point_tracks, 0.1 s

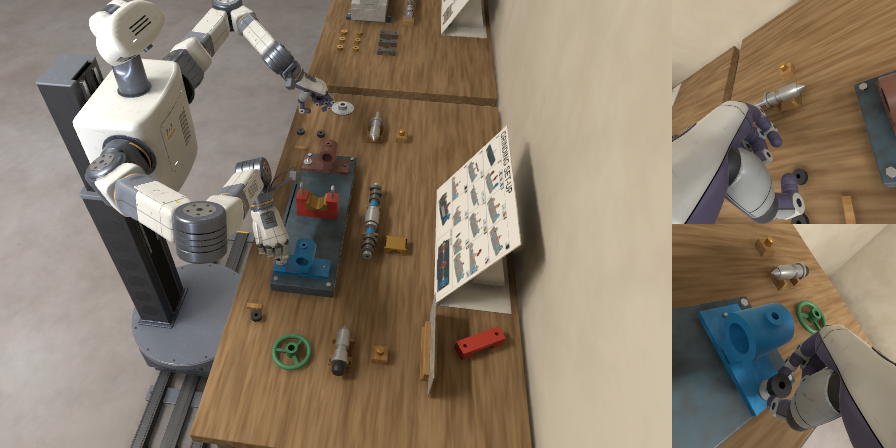R -144 77 1376, 0 68 74, 39 68 -62, 11, tips 15 30 124, 15 66 125, 7 45 63, -10 43 56, -22 42 51. L -63 -352 1699, 0 68 73, -98 15 -14, 19, tips 17 -23 107, 17 -71 108, 6 -43 75, -10 -40 66, -21 -39 59. Base. Camera 1145, 0 -68 -74
0: (274.9, 221.3, 1.288)
1: (276.8, 248.9, 1.386)
2: (280.7, 257.5, 1.367)
3: (0.015, 0.030, 0.124)
4: (0.015, 0.066, 0.125)
5: (0.007, 0.045, 0.063)
6: (-0.010, 0.043, 0.056)
7: (-0.022, 0.042, 0.051)
10: (314.2, 78.4, 1.611)
11: (309.1, 112.5, 1.696)
12: (321.3, 111.0, 1.702)
13: (0.017, -0.023, 0.107)
14: (0.017, -0.071, 0.108)
15: (0.006, -0.043, 0.075)
16: (-0.010, -0.040, 0.066)
17: (-0.021, -0.039, 0.059)
base: (0.000, 0.000, 0.000)

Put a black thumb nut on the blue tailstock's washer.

0: (275.0, 222.5, 1.291)
1: (277.6, 251.4, 1.385)
2: (280.1, 257.0, 1.373)
3: (0.016, 0.044, 0.120)
4: (0.017, 0.054, 0.121)
6: (-0.010, 0.042, 0.056)
7: (-0.021, 0.041, 0.051)
10: (314.2, 78.5, 1.611)
11: (309.0, 112.6, 1.696)
12: (321.3, 111.1, 1.702)
15: (0.006, -0.043, 0.074)
16: (-0.010, -0.040, 0.065)
